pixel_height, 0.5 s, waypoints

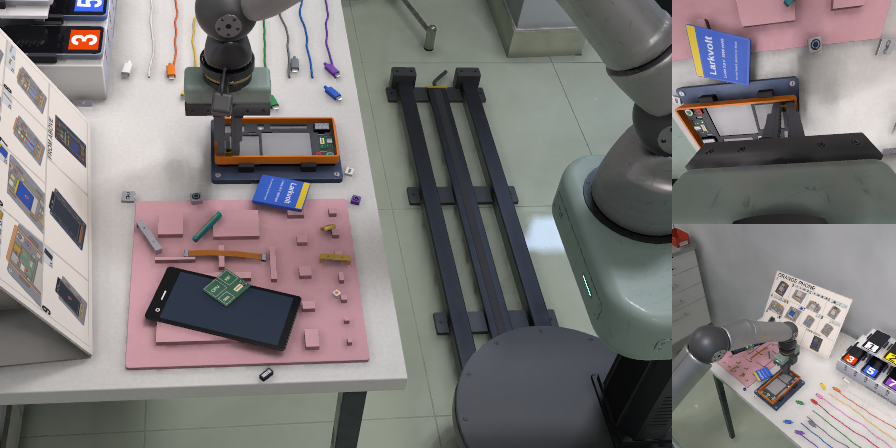R -78 888 985, 1 100 0, -100 1 -9, 8. Camera 918, 6 72 69, 100 -8 0

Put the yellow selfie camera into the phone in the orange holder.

R227146029500500500504
